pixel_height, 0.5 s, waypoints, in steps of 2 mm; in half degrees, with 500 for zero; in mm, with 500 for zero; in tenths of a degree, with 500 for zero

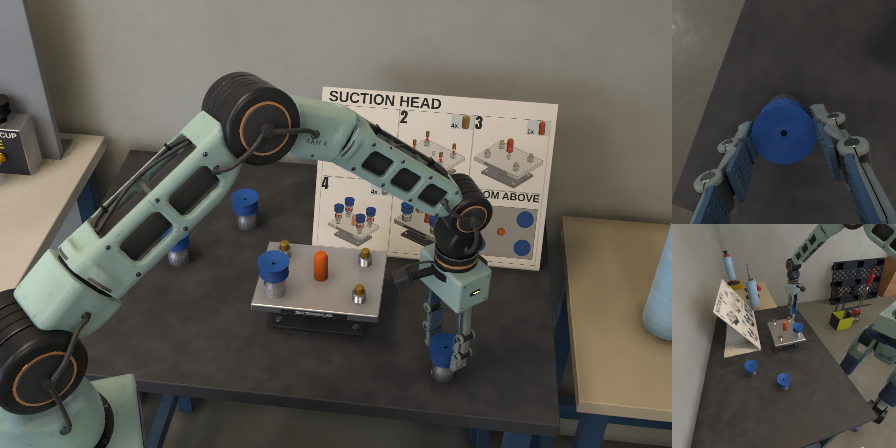R 175 1043 949, 0 100 -1, -54 1 84, 50. Base. Camera 1930, 0 64 77, 100 0 0

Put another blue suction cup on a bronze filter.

R431318464500421501490 B500500500
